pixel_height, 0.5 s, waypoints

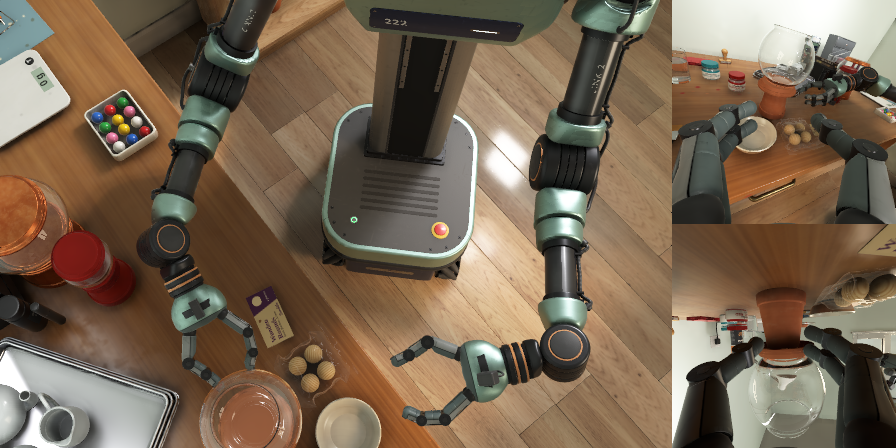R -176 1080 144, 46 36 -81, 87 1 50, 44, tips 0 -31 145, 12 30 146, -12 30 146. L 103 998 107, -97 18 -18, -22 -20 96, 60, tips 0 39 146, 12 -38 147, -12 -38 146. Camera 1162, 0 94 35, 100 0 0

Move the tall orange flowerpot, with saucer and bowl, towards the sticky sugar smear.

R235379076500500500533t500480500i500520500m500520500 L406385164500500500501t500500500i500500500m500500500
